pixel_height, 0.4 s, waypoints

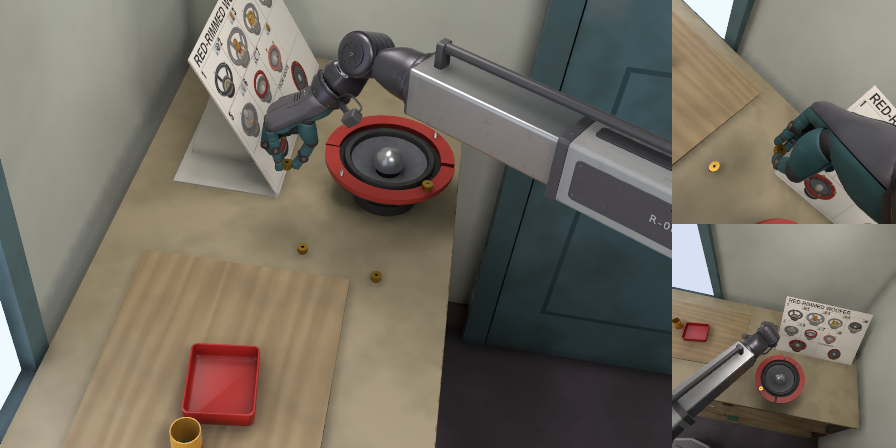R -17 914 1083, 1 100 -1, -100 1 5, 10, tips 15 35 122, 24 61 123, 6 60 123, -8 29 67, -17 31 59. Base. Camera 1059, 5 70 72, 100 -7 0

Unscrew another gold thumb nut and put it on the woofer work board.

R254205142501531500490t499506498i499499500m500495498r500501498l501500500 B500500500
